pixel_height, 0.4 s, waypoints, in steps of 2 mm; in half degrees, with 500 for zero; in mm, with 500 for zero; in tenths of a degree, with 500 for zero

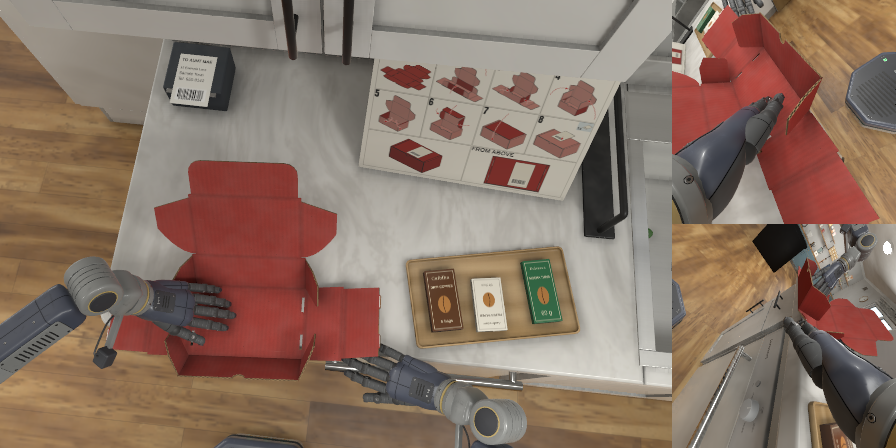R 122 1094 48, -8 94 33, -97 -16 19, 29, tips 56 104 74, 27 143 97, 4 153 102, -16 144 98, -41 123 86. L -302 1060 148, -26 97 3, -96 -26 5, 31, tips 55 -104 74, 27 -144 97, 2 -156 99, -18 -145 97, -40 -123 85. Base. Camera 1990, 0 95 30, 100 -1 0

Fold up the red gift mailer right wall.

R382360449478498517500i501501500m500501499r498501499l501498503 L170318461499500506485t500500500i500499500m502514515r500500501l500499499 B500500500
